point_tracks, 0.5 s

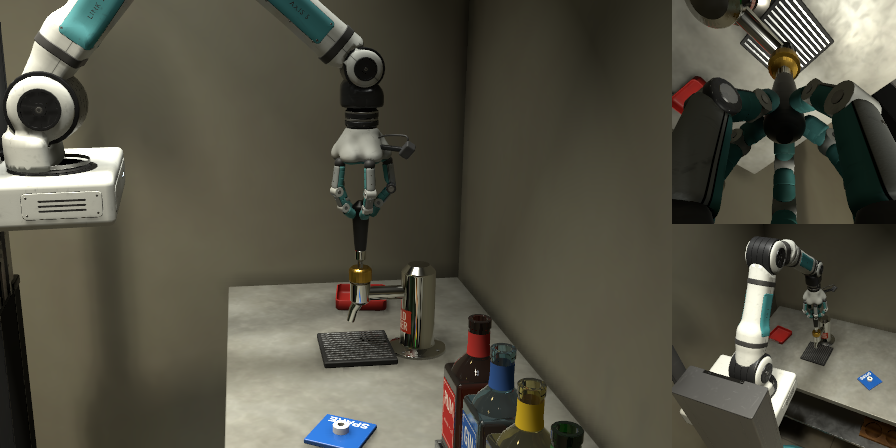R 45 -27 1439, 0 97 26, -100 -1 4, 25, tips 0 -20 146, 19 -6 146, 12 17 146, -12 17 146, -19 -6 146. Camera 623, 0 -97 -26
0: (360.5, 142.1, 1.408)
1: (372.6, 208.1, 1.438)
2: (347.7, 208.0, 1.440)
3: (0.000, -0.020, 0.146)
4: (0.019, -0.006, 0.146)
5: (0.012, 0.017, 0.146)
6: (-0.012, 0.017, 0.146)
7: (-0.019, -0.006, 0.146)

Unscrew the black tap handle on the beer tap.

0: (360.1, 141.2, 1.407)
1: (372.6, 207.4, 1.437)
2: (347.0, 207.1, 1.440)
3: (0.000, -0.021, 0.146)
4: (0.021, -0.006, 0.147)
5: (0.013, 0.018, 0.146)
6: (-0.013, 0.017, 0.147)
7: (-0.021, -0.006, 0.146)
